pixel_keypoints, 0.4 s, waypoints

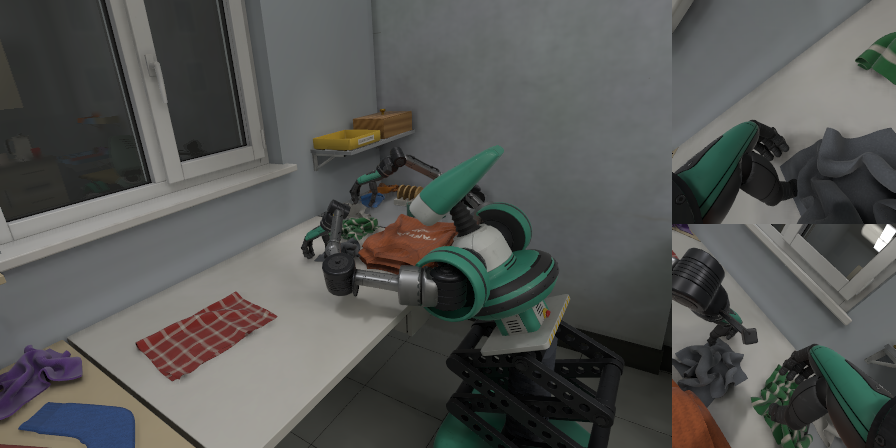R 106 -86 1602, -10 91 40, -96 -20 22, 43, tips 14 18 124, 21 76 125, 4 76 125, -13 77 122, -28 78 109. L -65 116 1557, 6 94 35, 90 10 -43, 43, tips 14 -18 124, 21 -75 126, 4 -75 126, -12 -76 122, -28 -78 110. Base. Camera 1442, -9 -93 -35

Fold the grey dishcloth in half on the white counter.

R530422500533468501519464499t500500500i500499500m500500500r500500500l500499500 L479502501490548499474544502t500499500i500500500m500500500r500500500l500500500 B500500500
